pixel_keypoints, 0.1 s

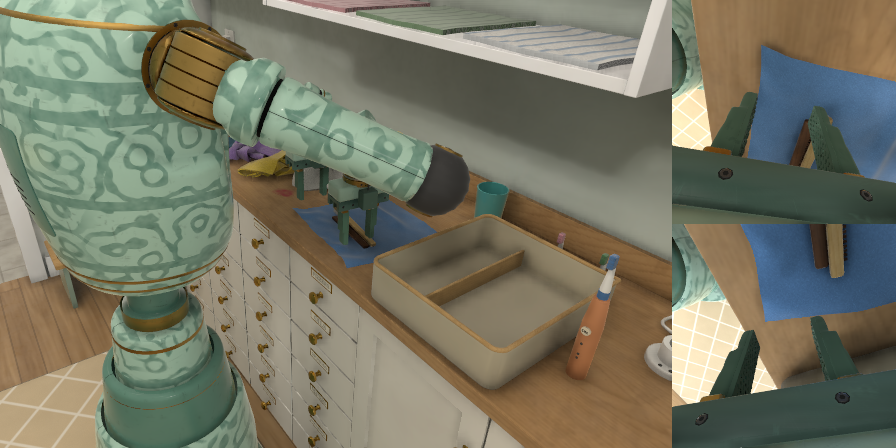R 42 21 1044, -2 87 49, 88 -21 42, 48. L -57 -75 1216, -2 87 49, 88 -21 42, 48. Base. Camera 600, 3 -87 -49

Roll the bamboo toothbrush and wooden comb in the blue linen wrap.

R521433501505520501534508501 L471377505484446505458453505 B500500500
